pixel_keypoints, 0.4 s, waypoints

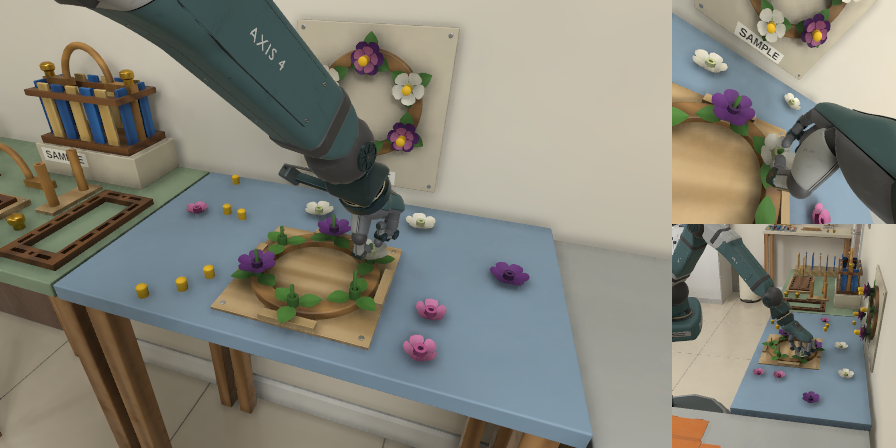R 58 43 637, -4 84 54, 65 -39 65, 7, tips 18 31 106, 18 61 108, 6 45 66. Base. Camera 407, 2 -85 -52

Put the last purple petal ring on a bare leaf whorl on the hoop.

R550420484535535483548521488t499500500i500502500m500499507 B500500500
